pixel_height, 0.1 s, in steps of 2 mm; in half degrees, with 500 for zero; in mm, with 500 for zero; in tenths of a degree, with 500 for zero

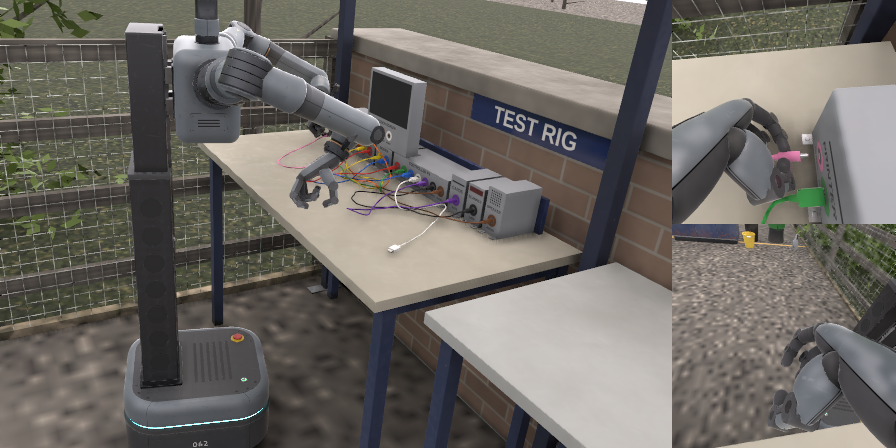R -8 577 1364, 15 88 -45, -99 15 -4, 18, tips 17 23 108, 26 71 109, 6 44 75, -13 40 67. L 17 695 2369, 55 84 1, 68 -43 -60, 0, tips 17 -33 108, 25 -54 110, 6 -45 63, -14 -43 56. Base. Camera 1568, 3 41 91, 100 -7 0

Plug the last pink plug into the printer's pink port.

R315208495500500500501t500500500i500500500m500500500r500500500 L329136436501500500501t502494497i500506496m500500500r500500500 B500500500
